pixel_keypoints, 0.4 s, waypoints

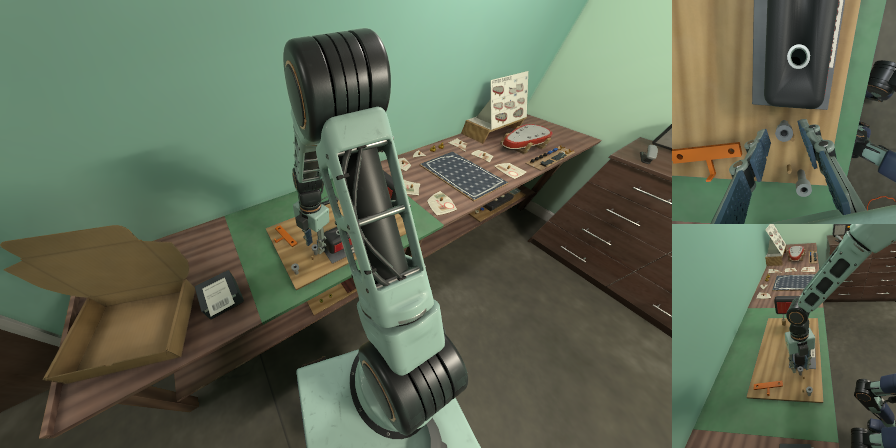R -75 71 787, 0 67 74, 76 48 -43, 44. Base. Camera 698, 0 -68 -74

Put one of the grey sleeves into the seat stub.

R475494500474525491482532509 B500500500
